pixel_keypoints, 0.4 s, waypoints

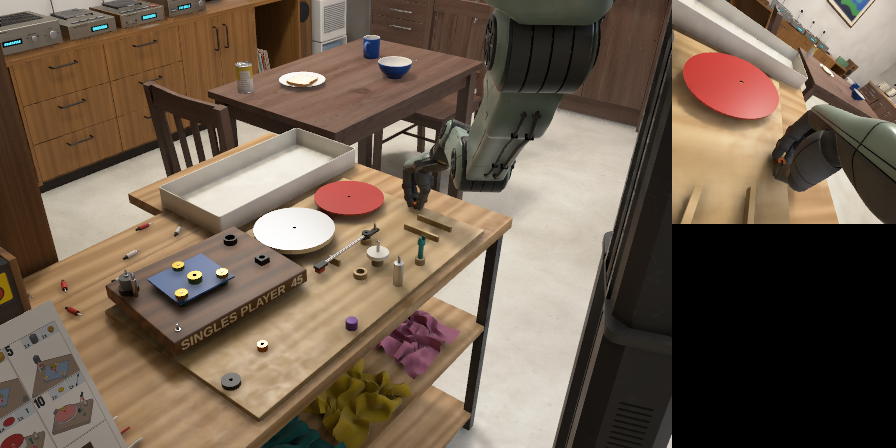R 214 -60 1721, 0 86 52, -43 -47 77, 5, tips 19 42 148, 31 65 150, 8 66 150, -13 48 76. Base. Camera 869, 0 -86 -52

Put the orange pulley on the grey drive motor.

R569383470567448473564444470t502511497i498493498m499494498r500501495 B500500500
